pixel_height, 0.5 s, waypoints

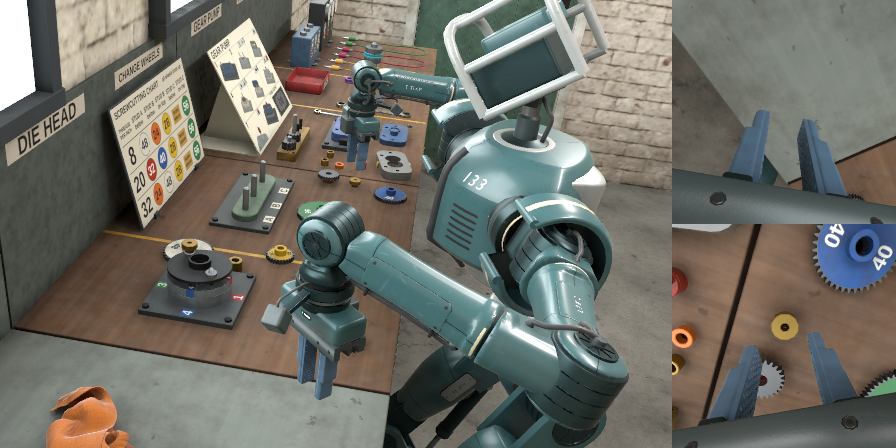R 112 693 1648, 0 100 0, 42 0 -91, 40. L 30 609 734, -1 100 -1, -62 1 79, 25. Base. Camera 760, 4 47 88, 100 -9 0

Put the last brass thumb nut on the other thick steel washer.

R354178020500469500503 L314379151 B500500500
